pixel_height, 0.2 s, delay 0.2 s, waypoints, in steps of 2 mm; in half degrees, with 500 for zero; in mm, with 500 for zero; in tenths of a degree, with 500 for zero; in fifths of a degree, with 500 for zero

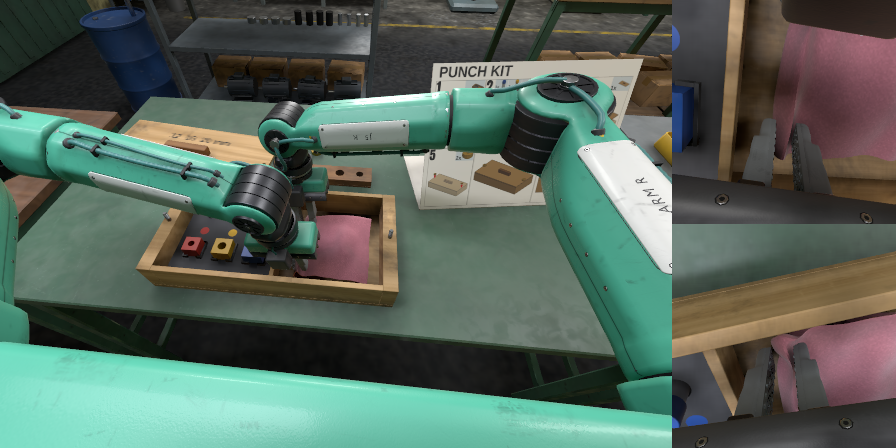R -62 488 379, 10 98 -14, 99 -11 -9, 17. L -73 487 274, 13 99 10, 99 -12 -11, 15. Base. Head 6 53. Camera 1321, 0 80 60, 100 0 0

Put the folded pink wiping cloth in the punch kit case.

R305220415500500500503 L296262416500500500505 B500500500 E500500
